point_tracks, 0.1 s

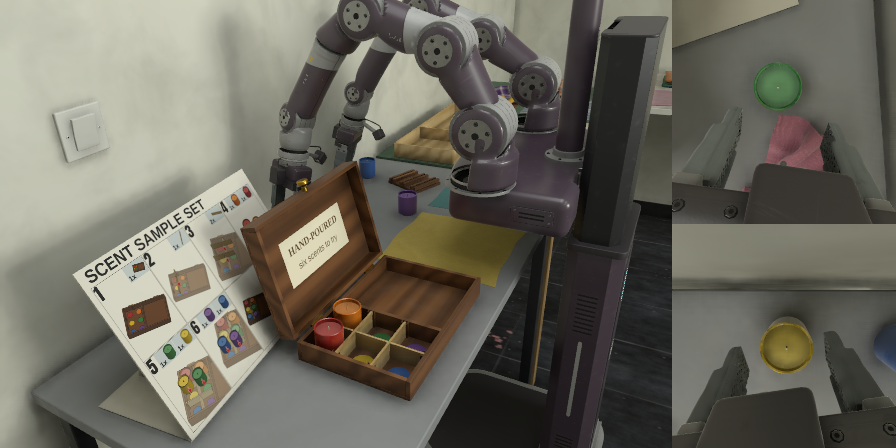R 20 -169 1604, -19 83 52, 36 -44 83, 69. L -113 -19 1260, -13 94 32, -60 -33 73, 72. Base. Camera 650, -6 -89 -45
0: (350.3, 126.2, 1.542)
1: (336.6, 170.0, 1.567)
2: (347.2, 159.3, 1.641)
10: (291.2, 163.4, 1.222)
11: (275.1, 208.5, 1.293)
12: (296.5, 221.3, 1.226)
base: (0.000, 0.000, 0.000)

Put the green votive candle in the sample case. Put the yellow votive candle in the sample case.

0: (350.5, 126.2, 1.542)
1: (336.7, 170.0, 1.567)
2: (347.3, 159.2, 1.641)
10: (284.9, 173.0, 1.212)
11: (267.6, 218.3, 1.281)
12: (290.2, 231.4, 1.215)
